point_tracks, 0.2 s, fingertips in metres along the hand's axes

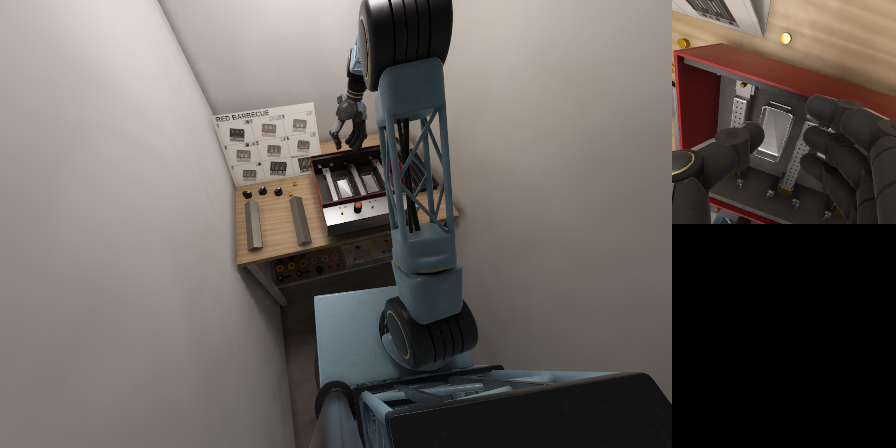R 39 -334 932, -15 66 74, 88 -25 40, 35, tips 0 -30 176, 30 27 178, 0 28 178, -30 28 178. Base. Camera 795, 0 -54 -84
0: (350.2, 113.3, 0.844)
1: (338.7, 143.5, 0.921)
2: (350.1, 142.1, 0.943)
3 thumb: (0.000, -0.030, 0.176)
4 index: (0.030, 0.027, 0.178)
5 middle: (0.000, 0.028, 0.178)
6 ring: (-0.030, 0.028, 0.178)
base: (0.000, 0.000, 0.000)

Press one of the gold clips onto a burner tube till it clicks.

0: (348.5, 110.0, 0.891)
1: (337.3, 139.3, 0.963)
2: (347.2, 137.5, 0.992)
4 index: (0.030, 0.028, 0.178)
6 ring: (-0.030, 0.027, 0.177)
